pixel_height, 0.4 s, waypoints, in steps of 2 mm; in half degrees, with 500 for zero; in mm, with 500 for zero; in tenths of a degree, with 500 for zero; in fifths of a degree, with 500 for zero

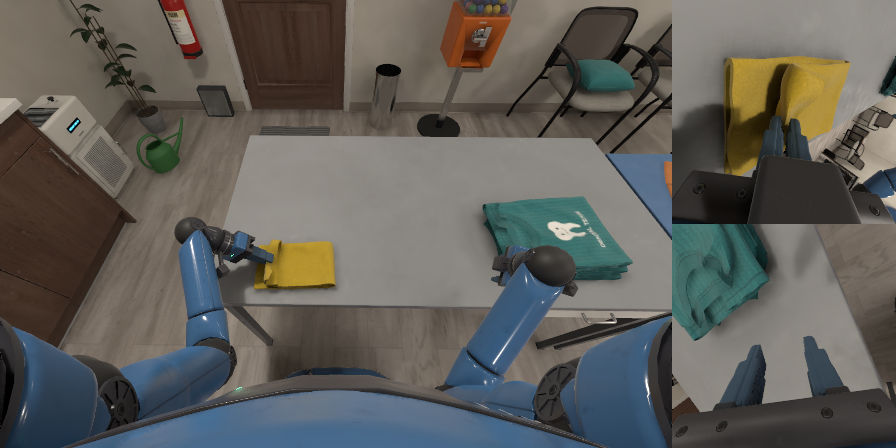R 430 655 297, 20 91 37, -31 42 -85, 44. L -206 736 371, 71 70 1, 70 -71 1, 8. Base. Head 0 56. Camera 1565, 0 83 56, 100 0 0

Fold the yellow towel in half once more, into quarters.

R500269455 L266259411498500501497 B500500500 E499500
